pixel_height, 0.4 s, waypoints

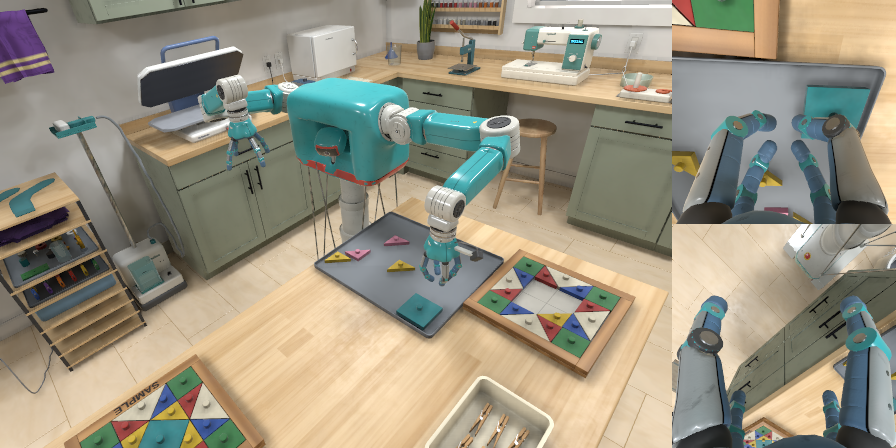R -323 490 1134, 0 100 0, 72 0 -69, 126, tips 0 -73 123, 72 0 123, 0 72 123, -72 0 123. L 197 684 740, 0 100 -1, 3 -1 -100, 26, tips 0 20 123, 19 0 123, 0 -19 123, -20 0 124. Base. Camera 766, -5 56 83, 100 10 0

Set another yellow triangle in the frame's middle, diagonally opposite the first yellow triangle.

R248157276 L399251066501500500499t500500500i500500500m500500501r500500500 B500500500
